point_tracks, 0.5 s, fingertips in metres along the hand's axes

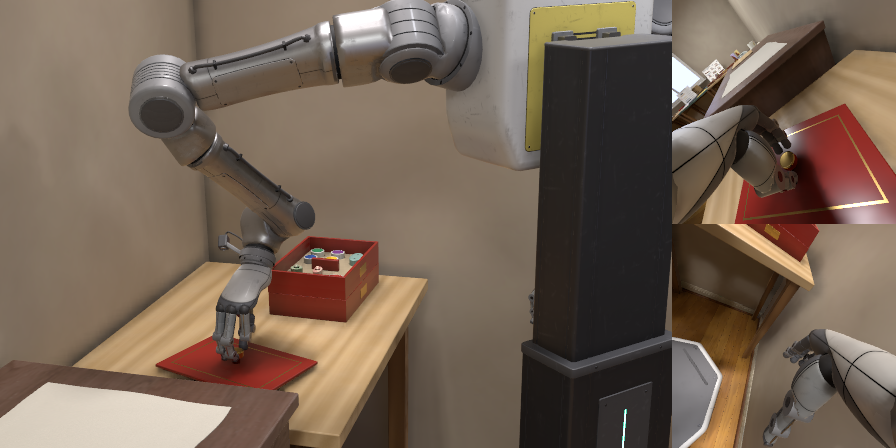R 470 199 1931, 13 97 21, -76 -4 65, 104, tips 9 -10 133, 25 112 135, 7 113 135, -11 113 131. L -177 219 1652, 0 97 25, 33 -24 91, 36, tips 14 -25 134, 25 -77 135, 7 -77 135, -11 -43 71. Base. Camera 1519, -2 -96 -29
0: (557.0, 263.5, 1.906)
1: (589.7, 322.2, 1.891)
2: (534.8, 316.1, 1.971)
3 thumb: (0.009, -0.010, 0.133)
4 index: (0.025, 0.112, 0.135)
5 middle: (0.007, 0.113, 0.135)
6 ring: (-0.011, 0.113, 0.131)
10: (233.0, 282.2, 1.622)
11: (241.7, 341.2, 1.678)
12: (228.2, 352.3, 1.627)
13 thumb: (0.014, -0.025, 0.134)
14 index: (0.025, -0.077, 0.135)
15 middle: (0.007, -0.077, 0.135)
16 ring: (-0.011, -0.043, 0.071)
base: (0.000, 0.000, 0.000)

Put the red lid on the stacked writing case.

10: (233.6, 285.3, 1.624)
11: (241.4, 344.7, 1.676)
12: (229.5, 354.7, 1.631)
13 thumb: (0.015, -0.030, 0.134)
14 index: (0.025, -0.073, 0.135)
15 middle: (0.007, -0.073, 0.135)
